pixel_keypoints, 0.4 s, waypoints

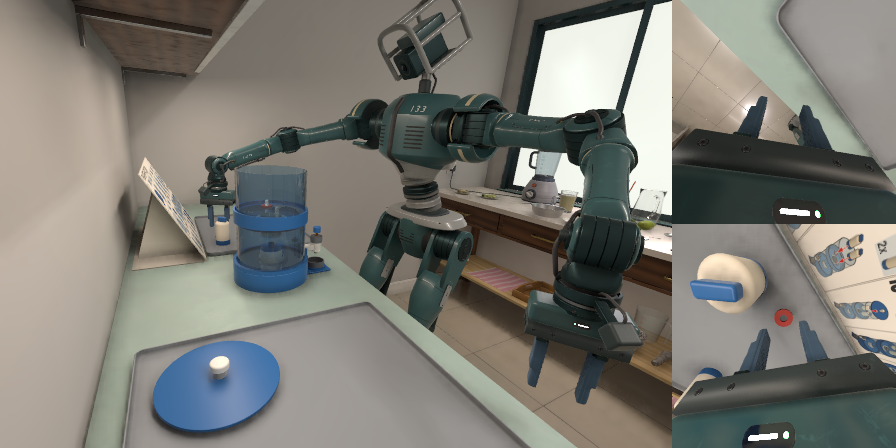R -420 -2 1170, -5 96 28, -100 -4 -5, 42. L 308 222 452, -7 96 28, -88 -19 44, 46. Base. Camera 407, 6 -96 -28

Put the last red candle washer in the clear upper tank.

R382456504392505504375504504 L742623500
